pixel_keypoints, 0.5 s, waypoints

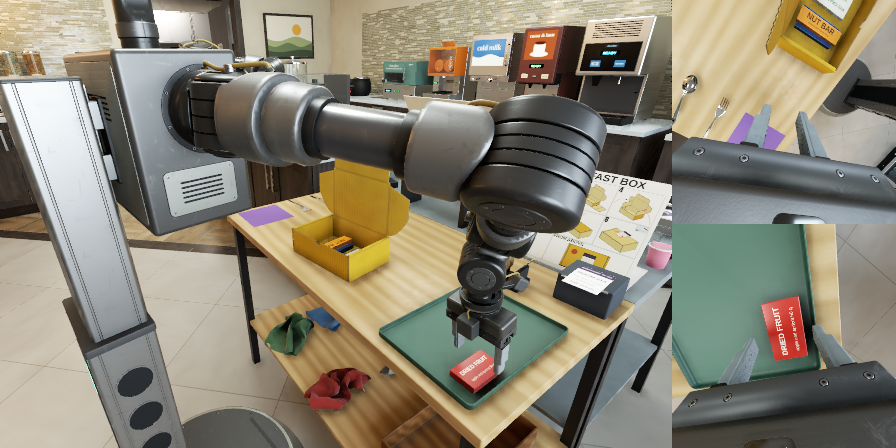R 270 244 697, 16 86 49, 59 32 -74, 75. L -151 -221 1251, 18 95 24, -54 30 -78, 34. Base. Camera 1349, -2 -91 -41

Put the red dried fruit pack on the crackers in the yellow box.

R640644522619691516658732526 L447348500 B500500500
